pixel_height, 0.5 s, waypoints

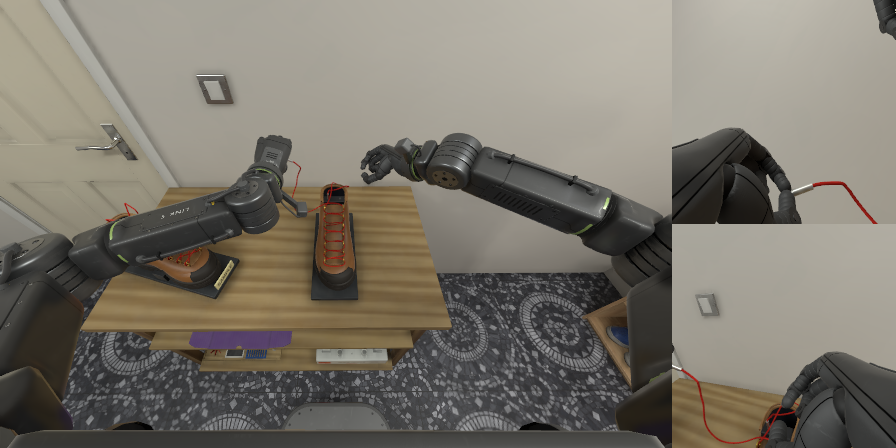R 56 354 441, -73 68 4, 1 -4 100, 6, tips 14 26 91, 15 53 92, 5 37 62, -8 33 56, -18 33 50. L -118 331 470, -14 64 76, -26 72 -65, 0, tips 14 -32 91, 16 -44 92, 5 -37 55, -9 -35 49, -18 -34 45. Base. Head 0 50. Camera 718, 0 77 64, 100 0 0

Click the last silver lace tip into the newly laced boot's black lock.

R344182337500500500501t500500500i500500500m500500500l500500500 L311177344518540492500t501497498i501505497m500500500r500500500l501501501 B500500500 E500500
